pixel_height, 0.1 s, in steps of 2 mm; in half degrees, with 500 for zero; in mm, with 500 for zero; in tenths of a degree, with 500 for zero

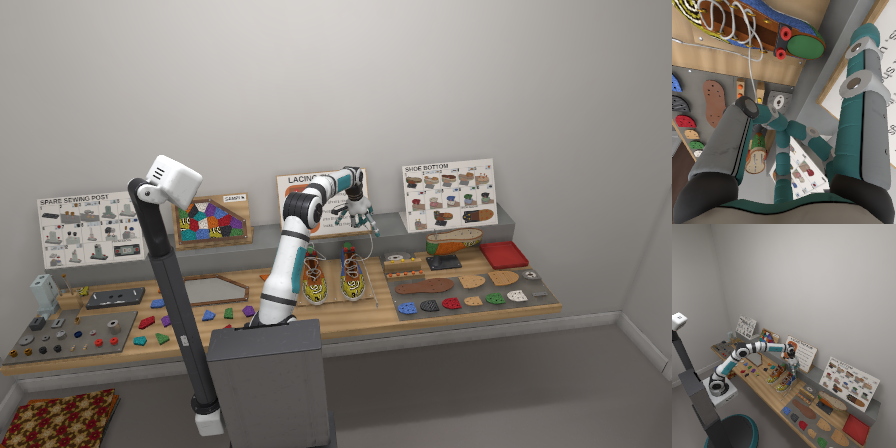R 58 947 1524, 14 97 21, 53 -25 81, 1, tips 0 -7 133, 100 -33 140, 6 8 134, -6 7 134, -89 -29 145. Base. Camera 1203, -3 53 85, 100 5 0

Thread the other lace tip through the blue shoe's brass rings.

R357228111482462480499t500506495i501500499m495494495r505495494l500500500 B500500500
